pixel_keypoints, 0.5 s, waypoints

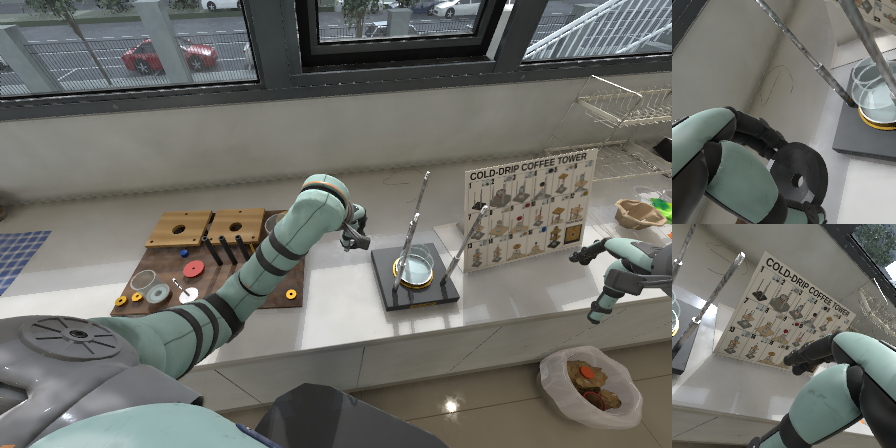R 359 87 369, 2 68 74, 38 -69 62, 81, tips 13 -10 103, 18 89 104, 3 90 105. L 38 29 584, 1 67 74, -48 65 -58, 51, tips 14 -7 105, 18 -71 105, 3 -71 105. Base. Head 22 45. Camera 1455, -2 -68 -74

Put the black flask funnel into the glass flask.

R824506500 L543453503529523518547504488t500476496i500515498m501509499 B500500500
